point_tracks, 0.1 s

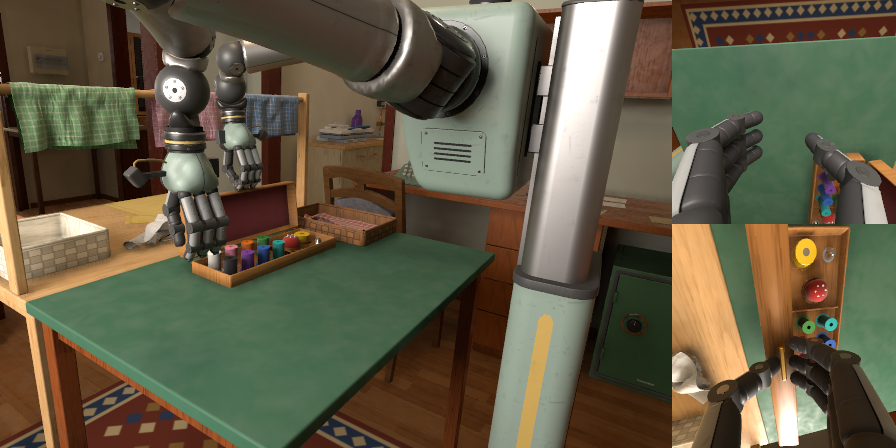R -237 -101 1116, 8 98 18, 80 4 -59, 8, tips 0 -12 144, 23 15 147, 0 13 146, -23 14 146. L -233 29 716, -4 96 28, -75 -22 63, 49, tips 0 34 145, 23 -32 147, 0 -32 147, -23 -32 147. Base. Camera 389, 4 -96 -27
0: (234.6, 133.7, 1.094)
1: (236.6, 182.5, 1.124)
2: (244.1, 182.4, 1.107)
3: (0.000, -0.012, 0.144)
4: (0.023, 0.015, 0.147)
5: (0.000, 0.013, 0.146)
6: (-0.023, 0.014, 0.146)
10: (185.9, 166.7, 0.683)
11: (178.5, 236.1, 0.738)
12: (201.6, 246.4, 0.695)
13: (0.000, 0.034, 0.145)
14: (0.023, -0.032, 0.147)
15: (0.000, -0.032, 0.147)
16: (-0.023, -0.032, 0.147)
base: (0.000, 0.000, 0.000)

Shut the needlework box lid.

0: (237.7, 134.5, 1.087)
1: (239.3, 183.5, 1.118)
2: (246.4, 183.6, 1.103)
3: (0.000, -0.011, 0.143)
4: (0.023, 0.012, 0.146)
6: (-0.023, 0.013, 0.145)
10: (185.9, 166.6, 0.683)
11: (178.4, 236.0, 0.738)
12: (201.7, 246.4, 0.694)
14: (0.023, -0.033, 0.147)
16: (-0.023, -0.033, 0.147)
